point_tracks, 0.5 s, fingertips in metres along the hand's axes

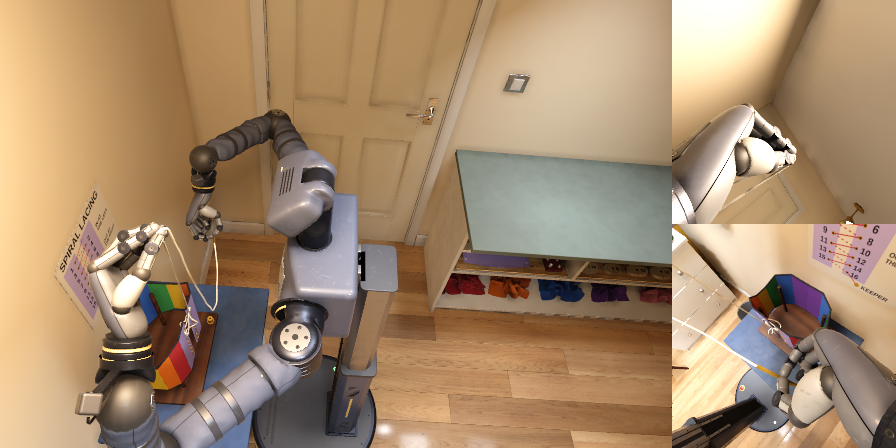R -337 39 1369, 52 78 34, -85 53 10, 0, tips 18 38 107, 19 52 108, 7 44 67, -10 42 59, -21 41 54. L -231 14 626, 63 -77 2, 77 63 0, 0, tips 13 -44 125, 21 -52 126, 4 -48 126, -12 -47 122, -27 -49 110. Base. Camera 1600, 7 -61 -79
0: (186.9, 202.8, 1.328)
1: (216.9, 235.1, 1.368)
2: (211.0, 238.9, 1.370)
3 thumb: (0.018, 0.038, 0.107)
4 index: (0.019, 0.052, 0.108)
5 middle: (0.007, 0.044, 0.067)
6 ring: (-0.010, 0.042, 0.059)
7 little: (-0.021, 0.041, 0.054)
10: (93.0, 307.3, 0.623)
11: (159.7, 239.0, 0.626)
12: (147.5, 229.0, 0.626)
13 thumb: (0.013, -0.044, 0.125)
14 index: (0.021, -0.052, 0.126)
15 middle: (0.004, -0.048, 0.126)
16 ring: (-0.012, -0.047, 0.122)
17 little: (-0.027, -0.049, 0.110)
base: (0.000, 0.000, 0.000)

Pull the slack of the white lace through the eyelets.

0: (166.0, 225.3, 1.155)
1: (205.8, 251.4, 1.222)
2: (200.2, 257.5, 1.219)
3 thumb: (0.018, 0.041, 0.106)
4 index: (0.019, 0.047, 0.105)
5 middle: (0.007, 0.044, 0.064)
6 ring: (-0.010, 0.042, 0.057)
7 little: (-0.022, 0.041, 0.052)
10: (116.8, 347.4, 0.515)
11: (172.8, 258.4, 0.487)
12: (154.4, 248.8, 0.485)
13 thumb: (0.017, -0.059, 0.120)
14 index: (0.021, -0.041, 0.122)
15 middle: (0.004, -0.044, 0.124)
16 ring: (-0.013, -0.047, 0.121)
